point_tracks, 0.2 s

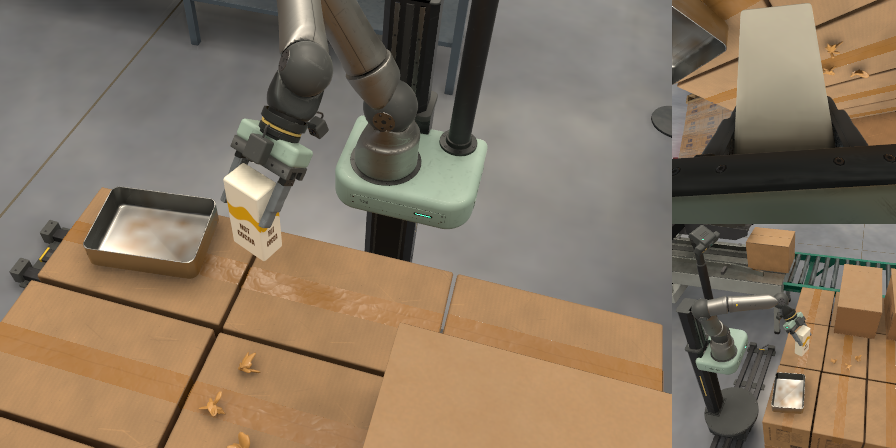R -133 -25 1024, -41 87 27, 78 48 -40, 70. Camera 2023, 0 -65 -76
0: (277.2, 134.0, 0.992)
1: (225.6, 192.3, 1.042)
2: (268.5, 220.4, 1.005)

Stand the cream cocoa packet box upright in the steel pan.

0: (247.9, 125.6, 1.003)
1: (197.9, 180.9, 1.057)
2: (234.8, 210.2, 1.018)
